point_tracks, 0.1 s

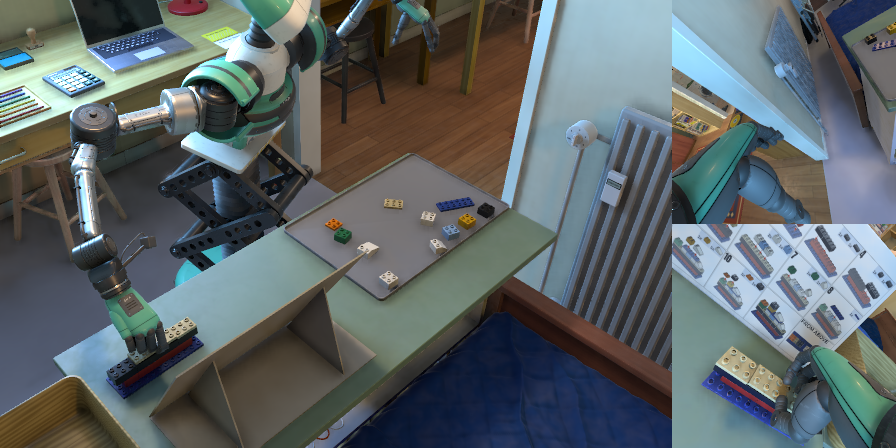R -366 243 1363, -1 77 64, 72 44 -53, 8, tips 17 30 107, 18 62 108, 6 44 67, -10 42 60, -22 40 54. L 234 -539 2065, -1 77 64, -92 -25 29, 96, tips 15 12 123, 21 -106 124, 4 -106 125, -13 -107 122, -28 -104 102. Base. Camera 1115, 1 -77 -64
0: (139.8, 303.3, 1.287)
1: (146.4, 341.8, 1.370)
2: (154.5, 349.2, 1.356)
3: (0.017, 0.030, 0.107)
4: (0.018, 0.062, 0.108)
5: (0.006, 0.044, 0.067)
6: (-0.010, 0.042, 0.060)
7: (-0.022, 0.040, 0.054)
10: (416.4, 4.4, 1.988)
11: (394.5, 39.9, 2.082)
12: (431.5, 46.8, 2.048)
13: (0.015, 0.012, 0.123)
14: (0.021, -0.106, 0.124)
15: (0.004, -0.106, 0.125)
16: (-0.013, -0.107, 0.122)
17: (-0.028, -0.104, 0.102)
base: (0.000, 0.000, 0.000)

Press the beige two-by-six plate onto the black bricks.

0: (140.3, 304.3, 1.289)
1: (147.3, 343.1, 1.372)
2: (154.4, 349.7, 1.359)
3: (0.017, 0.031, 0.106)
4: (0.019, 0.058, 0.106)
7: (-0.021, 0.041, 0.054)
10: (416.5, 4.5, 1.989)
11: (394.6, 39.9, 2.082)
12: (431.6, 46.9, 2.049)
